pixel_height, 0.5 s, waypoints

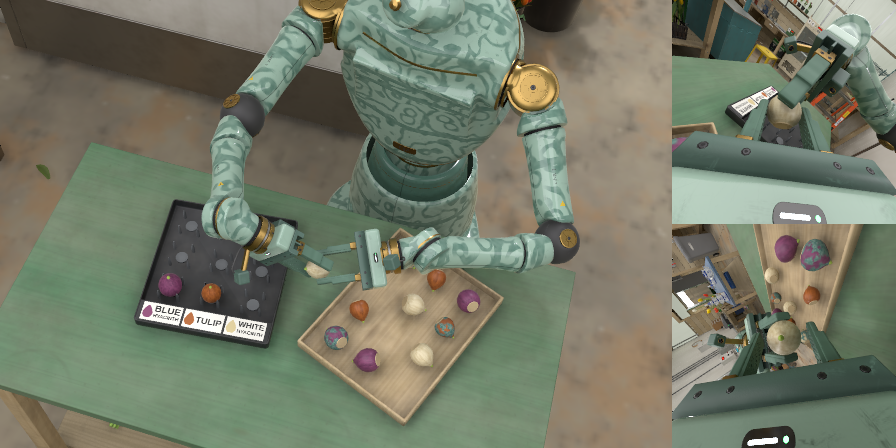R 17 1567 876, 81 57 -16, -53 81 25, 60. L 25 1569 877, -99 11 -13, -16 -39 91, 43. Base. Camera 1739, 3 85 53, 100 -3 0

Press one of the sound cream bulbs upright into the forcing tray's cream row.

R317267171500500500473 L320266170500500500531 B500500500
